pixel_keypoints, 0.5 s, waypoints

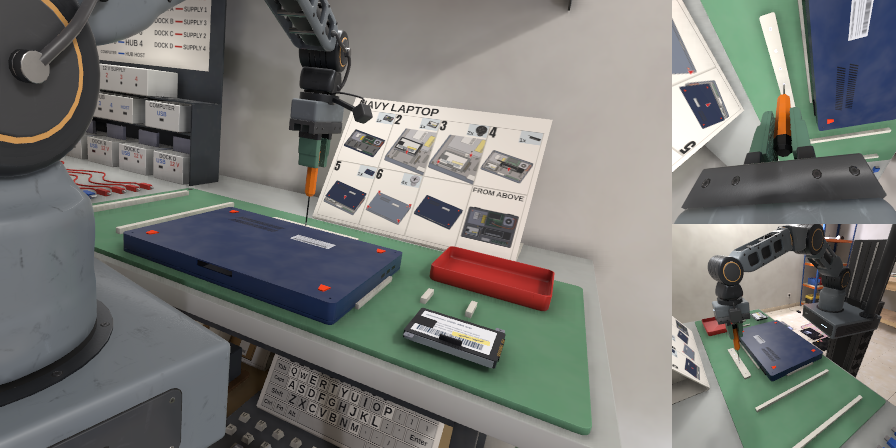R -42 -117 819, -12 96 27, -50 18 -85, 18. Base. Camera 257, 12 -96 -27

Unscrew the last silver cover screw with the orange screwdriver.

R483302500481403495473404505 B500500500
